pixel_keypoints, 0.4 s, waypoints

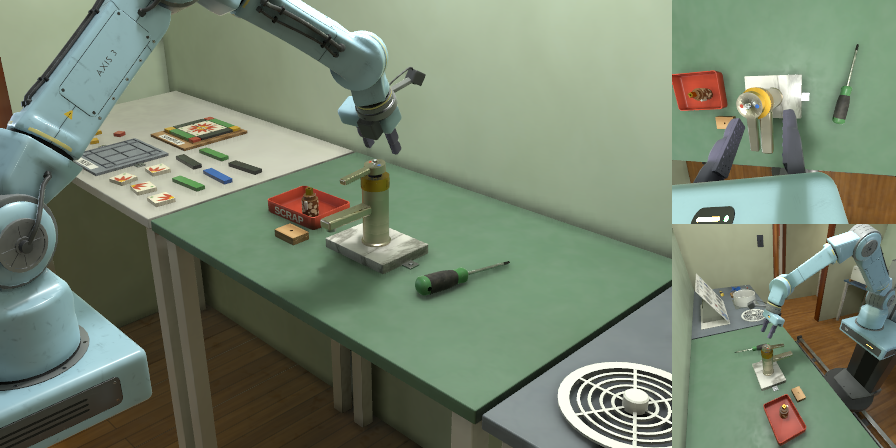R 98 -136 1378, 32 62 71, 78 25 -58, 47. Base. Camera 680, -4 -91 -42

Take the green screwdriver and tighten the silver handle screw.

R560363464567435464597451459 B500500500
